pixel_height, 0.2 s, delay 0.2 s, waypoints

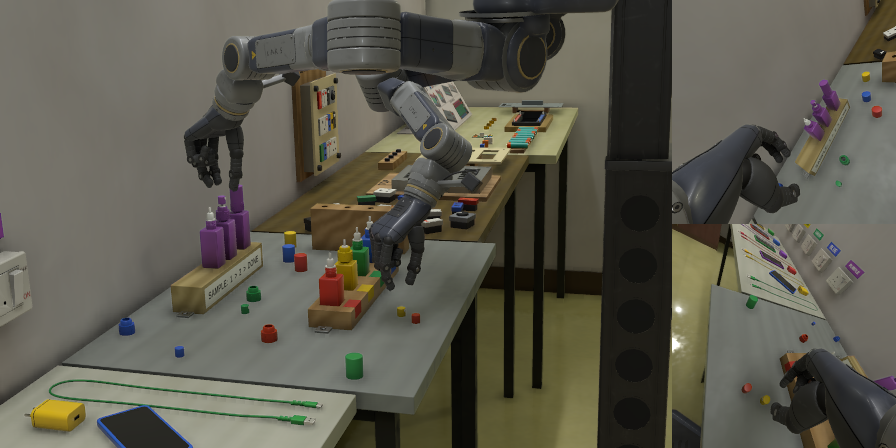R 87 513 1530, 0 100 0, -84 0 -54, 13, tips 15 27 124, 15 67 126, 6 44 72, -10 41 65, -22 39 59. L -201 335 1554, 0 100 0, 69 0 -72, 39, tips 15 -20 125, 24 -74 125, 6 -74 125, -10 -40 66, -22 -39 60. Base. Camera 576, -1 26 97, 100 4 0

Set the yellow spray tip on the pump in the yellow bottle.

R399285052500500500501t500500500i499500500m500500502r500499501l500501499 L222179241500500500499t500500500i500500500m500501500r500500500l500500499 B500500500
